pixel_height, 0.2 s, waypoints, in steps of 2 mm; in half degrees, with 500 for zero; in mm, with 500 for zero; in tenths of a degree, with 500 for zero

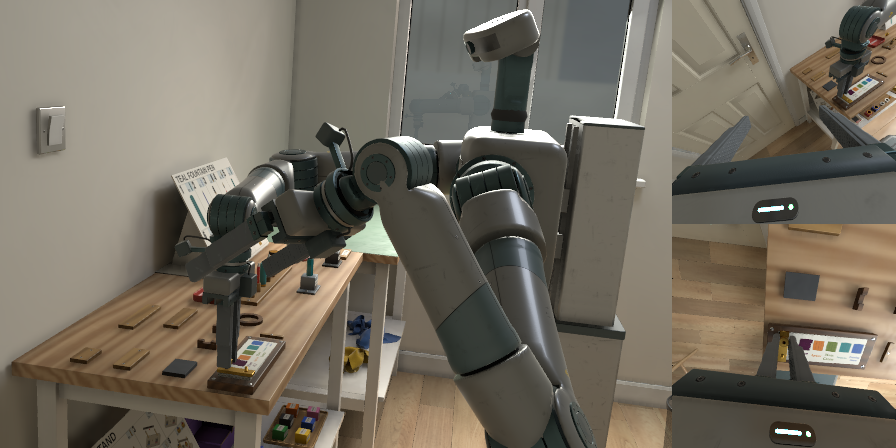R -159 521 1191, 0 100 0, 23 0 97, 17. L -109 261 882, -69 59 40, 59 15 79, 128. Base. Camera 1349, 1 22 98, 100 -7 0

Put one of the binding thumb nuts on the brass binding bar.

R226358413500565500483 L236267544500500500500 B501500501
